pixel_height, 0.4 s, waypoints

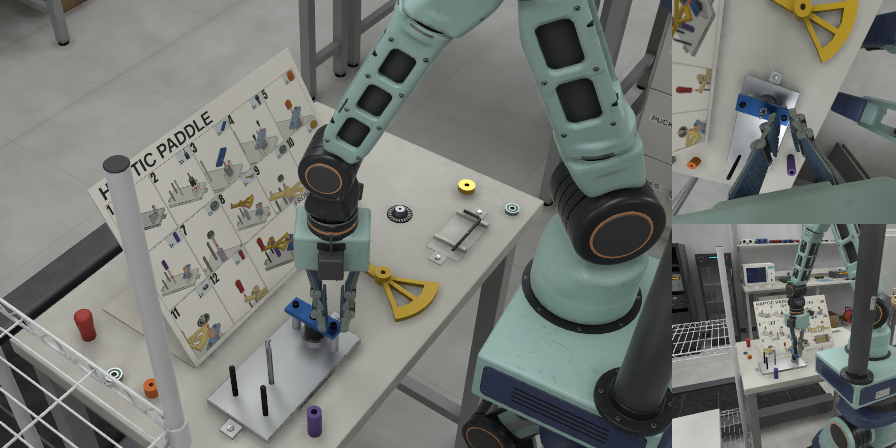R -5 924 784, 0 100 1, 100 0 -5, 17. Base. Camera 1008, 0 69 72, 100 0 0

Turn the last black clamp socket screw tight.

R332315083500417500483 B500500500
